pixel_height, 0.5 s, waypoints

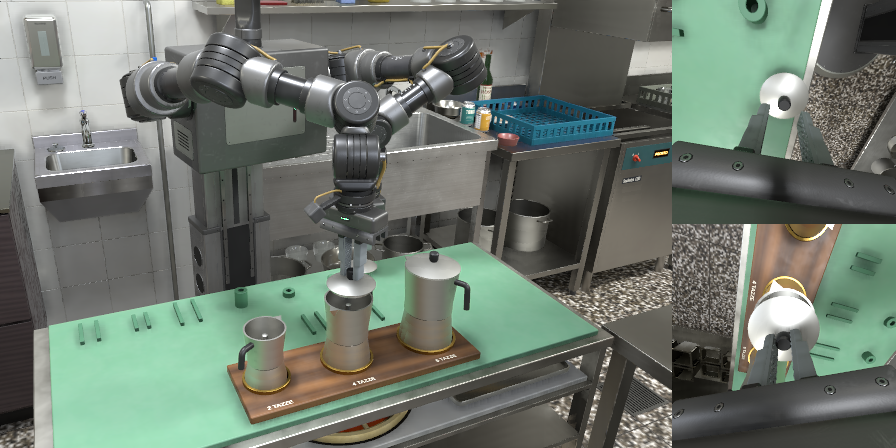R 41 510 926, 1 100 0, -79 1 61, 17. L 83 639 1303, -1 100 0, -36 -1 93, 34. Base. Camera 727, 1 41 91, 100 -3 0

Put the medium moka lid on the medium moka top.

R349280196500500501491 L362251060500500499500 B500500500
